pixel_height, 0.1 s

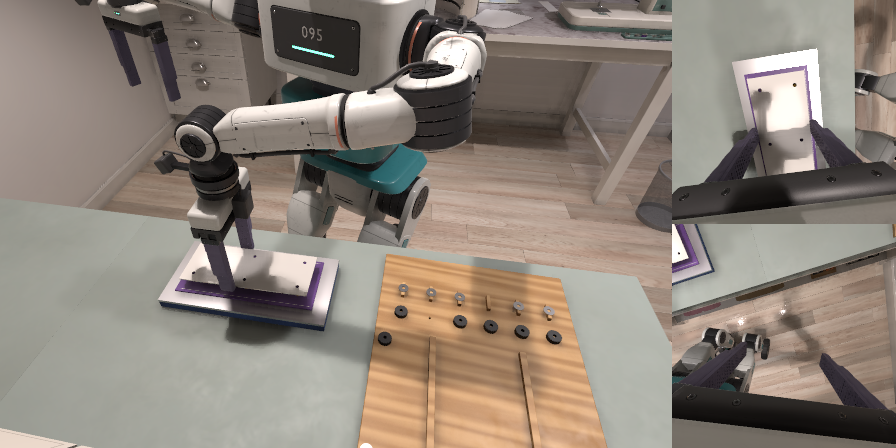R -402 357 842, 0 100 0, -82 0 57, 128. L -178 526 477, 0 100 0, 17 0 98, 89. Base. Camera 587, 0 67 74, 100 0 0

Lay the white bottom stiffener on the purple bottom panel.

R152086230 L237264055500500500494 B500500500
